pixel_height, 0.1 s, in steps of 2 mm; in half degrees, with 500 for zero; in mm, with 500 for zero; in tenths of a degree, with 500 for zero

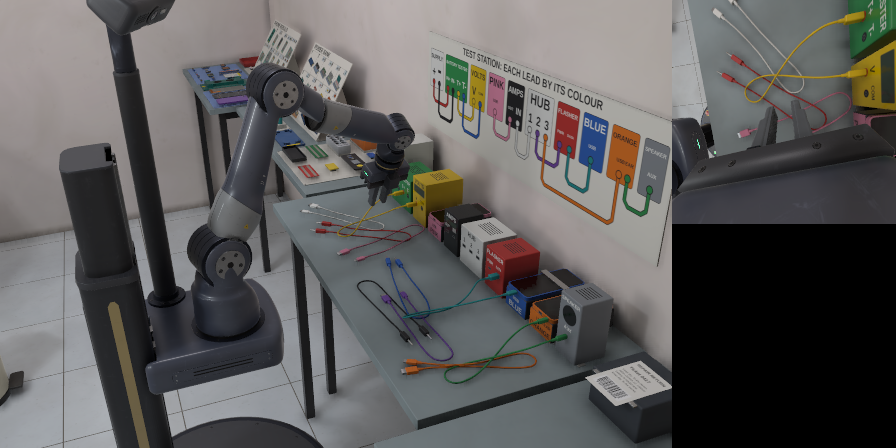R 74 730 1600, -19 92 35, 88 0 48, 23. Base. Camera 1638, -2 45 89, 100 4 0

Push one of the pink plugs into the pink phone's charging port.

R374201454497466499500 B500500500
